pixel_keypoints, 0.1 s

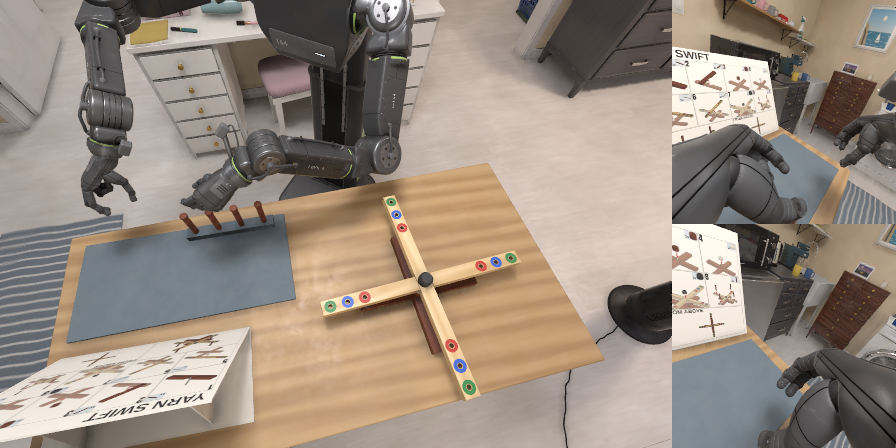R -485 -45 694, 16 68 71, -82 49 -28, 44, tips 12 11 104, 20 68 105, 5 68 105, -8 34 55, -17 33 50. L -315 -67 674, -77 1 64, 36 -82 45, 18, tips 13 -19 105, 13 -61 106, 5 -37 62, -8 -34 55, -18 -33 50. Base. Camera 767, 1 -48 -88

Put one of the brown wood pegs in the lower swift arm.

R240389546295449513263473510t500501500i500500500m500500500r500500499l500500500 L427439549396441538388465533t501501500i500500500m500500500r500500501l500500500 B500500500
